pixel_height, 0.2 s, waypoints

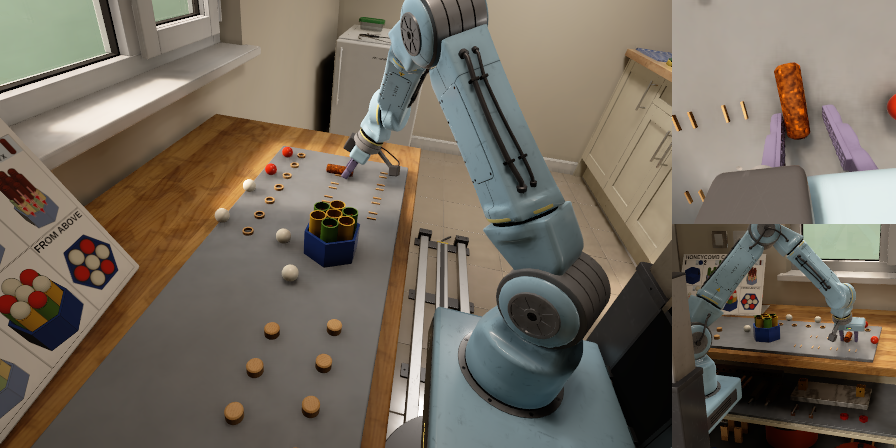R 66 468 869, -41 91 10, 22 -1 97, 39. Base. Camera 495, 5 59 81, 100 -8 0

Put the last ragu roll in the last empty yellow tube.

R346172027500500500483 B500500500
